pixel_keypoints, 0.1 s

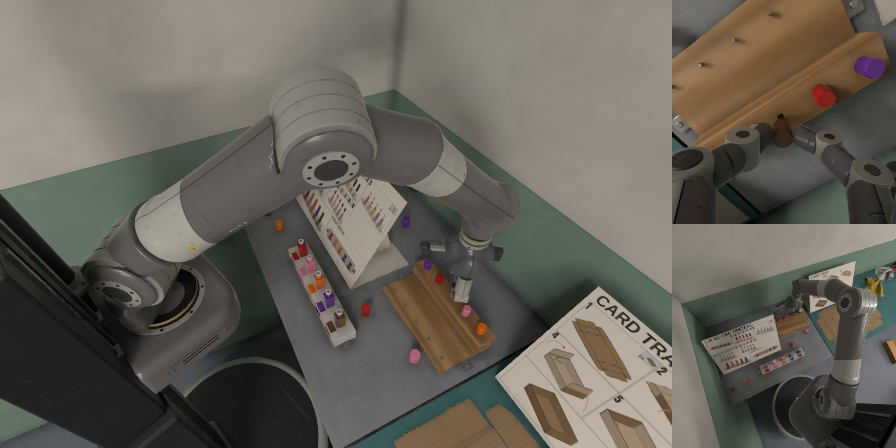R 288 145 850, 5 65 76, 19 -75 63, 14, tips 0 -21 175, 30 112 168, 0 16 177, -30 110 169. Base. Camera 831, -3 -70 -72

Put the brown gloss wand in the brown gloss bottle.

R632532473620583481620572471t500509497i500494504m500487495r500497502 B500500500
